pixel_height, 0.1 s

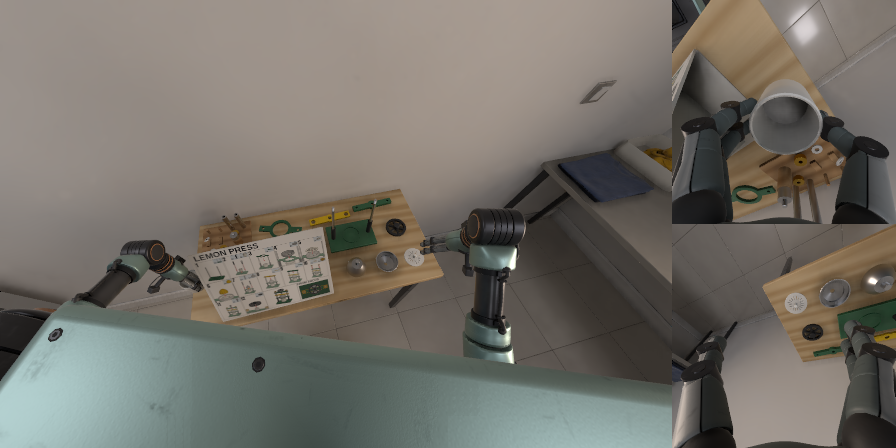R 329 579 278, 15 96 26, -98 12 13, 126, tips 0 -75 146, 12 74 147, -12 74 147. L -514 787 255, 1 100 0, -89 1 46, 60, tips 0 41 145, 12 -36 147, -12 -35 147. Base. Camera 892, 0 85 53, 100 0 0

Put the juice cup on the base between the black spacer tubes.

R450249313t500500500i500500500m500500500 L195264123500495501485t500482497i500515498m500514498 B500500500
